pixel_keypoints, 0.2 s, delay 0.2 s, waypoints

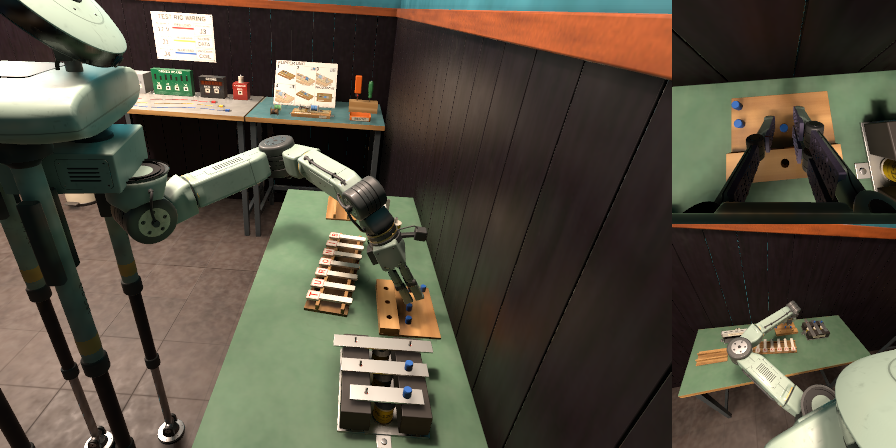R 169 147 874, 46 81 37, -13 48 -87, 23. Base. Camera 607, 6 -87 -49

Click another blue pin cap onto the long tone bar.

R552536503573590503574608503 B500499500
